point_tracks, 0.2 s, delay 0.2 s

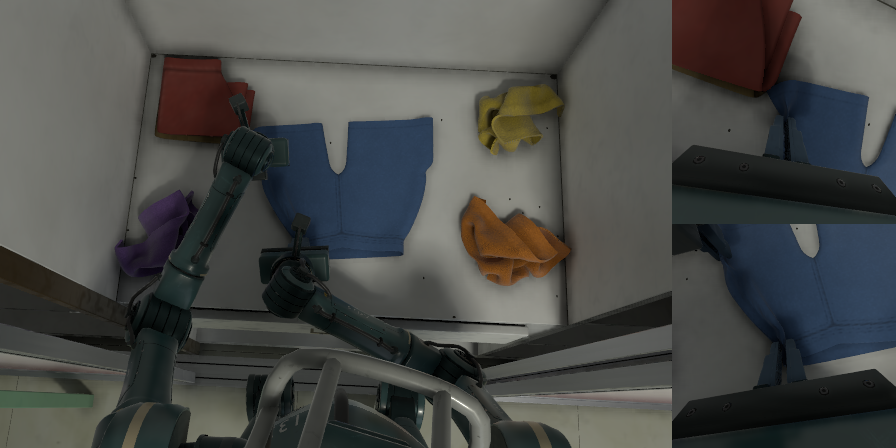R -63 38 1150, 3 -30 95, 100 -5 -5, 8. L -137 -126 1196, -1 -7 100, 100 -5 1, 4. Base. Camera 1916, 1 -27 -96
0: (292.9, 269.1, 1.036)
1: (291.3, 244.6, 1.151)
2: (307.1, 243.8, 1.150)
10: (253.3, 152.5, 1.076)
11: (267.2, 154.3, 1.196)
12: (254.0, 155.0, 1.196)
base: (0.000, 0.000, 0.000)

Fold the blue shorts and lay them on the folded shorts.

0: (294.8, 269.0, 1.040)
1: (293.5, 245.1, 1.155)
2: (309.0, 244.3, 1.154)
10: (255.0, 153.1, 1.080)
11: (267.9, 155.0, 1.200)
12: (257.1, 155.6, 1.200)
